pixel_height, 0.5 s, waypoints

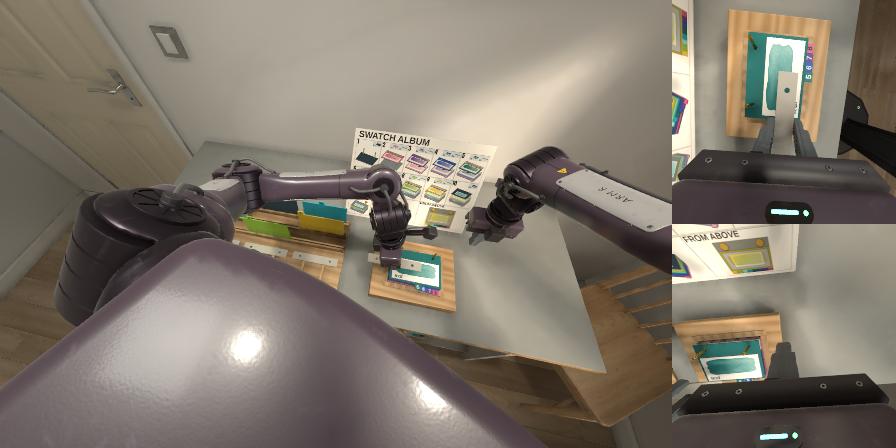R 382 599 314, 1 100 0, 98 -1 -21, 0. L 162 631 269, 25 97 -6, -21 0 -98, 26. Base. Head 39 58. Camera 753, 0 85 52, 100 0 0

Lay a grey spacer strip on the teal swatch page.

R473240153 L419247114501501500474 B500500500 E498499
